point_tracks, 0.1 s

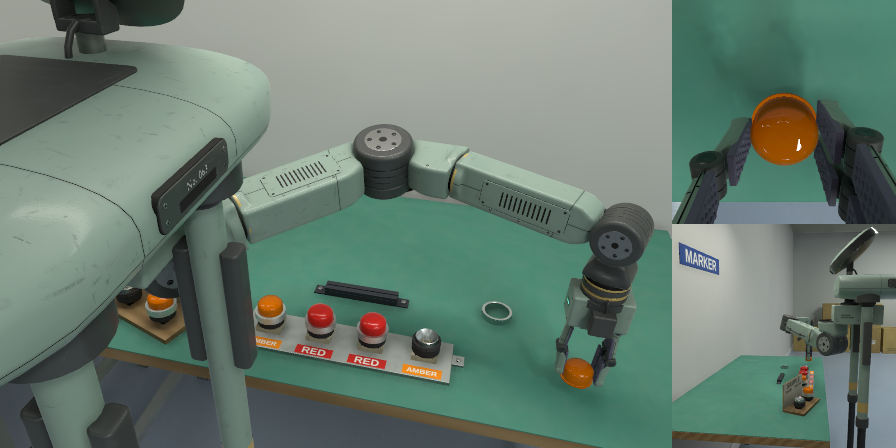R 384 222 901, -1 85 53, 97 13 -21, 43. Base. Camera 716, 1 -85 -52
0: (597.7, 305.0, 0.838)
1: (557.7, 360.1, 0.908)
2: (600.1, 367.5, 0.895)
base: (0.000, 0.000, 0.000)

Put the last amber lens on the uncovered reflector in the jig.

0: (567.3, 289.7, 0.842)
1: (531.4, 346.1, 0.911)
2: (569.3, 352.8, 0.899)
